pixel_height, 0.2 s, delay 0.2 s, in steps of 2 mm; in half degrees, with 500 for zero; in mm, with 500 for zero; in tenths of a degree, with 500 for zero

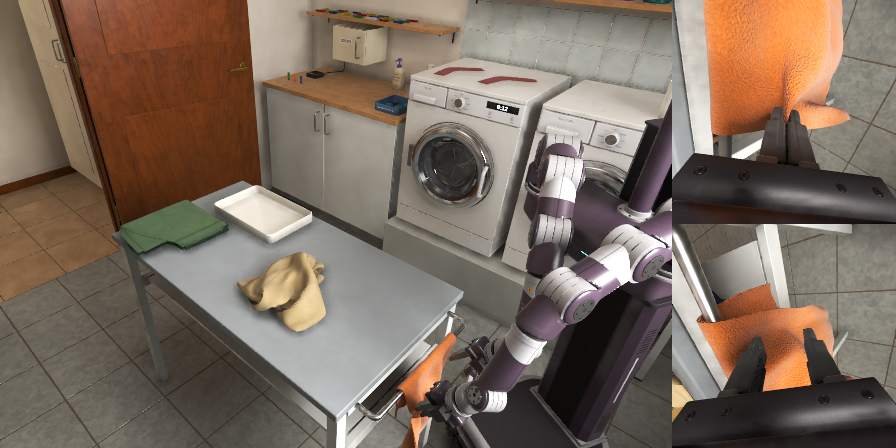R 365 999 856, -45 79 41, 59 61 -52, 45. L 237 999 715, -45 79 41, 59 61 -52, 6. Base. Camera 1727, 1 54 84, 100 -2 0

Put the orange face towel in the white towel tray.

R460363366499500499500 L422408364 B500500500
